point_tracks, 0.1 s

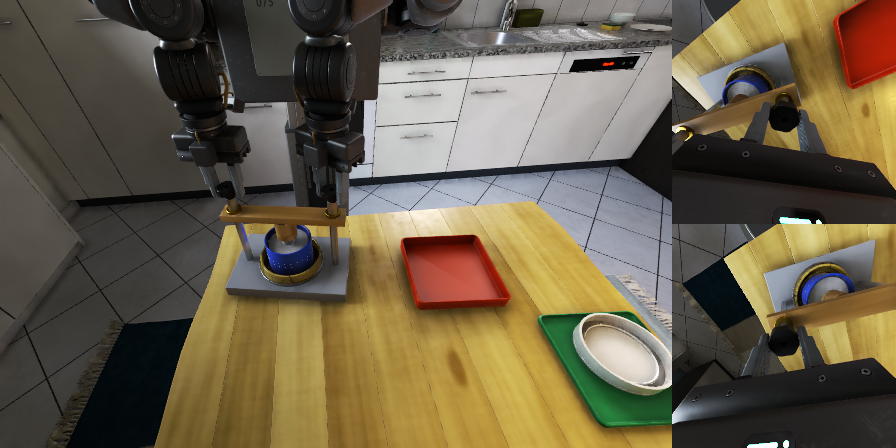R -207 -65 576, 3 75 66, 99 6 -11, 37. L -8 -57 558, 3 75 66, 79 39 -47, 37. Base. Camera 1324, -3 -75 -66
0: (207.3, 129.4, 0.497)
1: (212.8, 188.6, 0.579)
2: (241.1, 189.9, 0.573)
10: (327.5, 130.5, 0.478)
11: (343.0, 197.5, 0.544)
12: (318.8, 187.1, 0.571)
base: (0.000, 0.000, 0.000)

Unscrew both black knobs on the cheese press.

0: (208.2, 128.9, 0.497)
1: (214.3, 192.3, 0.569)
2: (240.7, 185.4, 0.584)
10: (327.7, 130.0, 0.478)
11: (344.2, 192.3, 0.555)
12: (317.5, 191.1, 0.561)
